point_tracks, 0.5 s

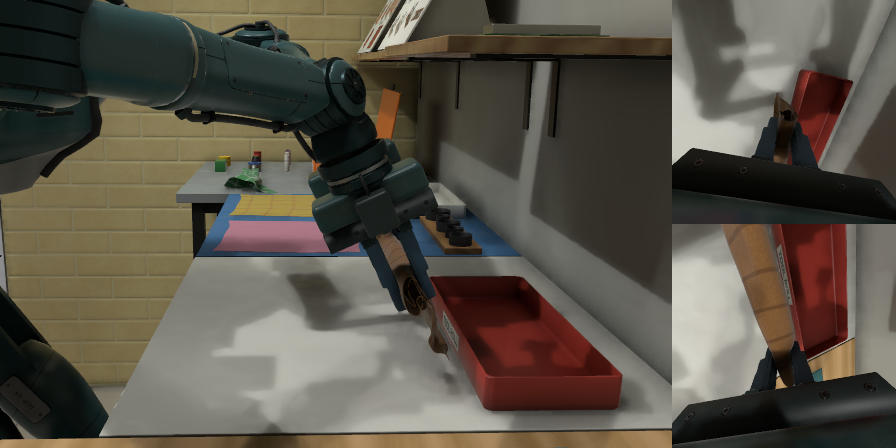R 75 67 731, 41 89 21, 91 -41 -5, 19. L 66 27 906, 42 88 21, 90 -42 -7, 19. Base. Camera 315, 1 -98 -21
0: (362.2, 181.6, 0.706)
1: (392.7, 298.3, 0.732)
2: (428.8, 282.2, 0.731)
10: (347.9, 157.5, 0.881)
11: (403.4, 238.5, 0.905)
12: (374.6, 251.8, 0.908)
base: (0.000, 0.000, 0.000)

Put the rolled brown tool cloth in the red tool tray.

0: (377.0, 186.5, 0.709)
1: (417.6, 298.6, 0.735)
2: (447.3, 283.0, 0.733)
10: (358.6, 161.8, 0.883)
11: (417.2, 239.7, 0.907)
12: (393.5, 252.6, 0.909)
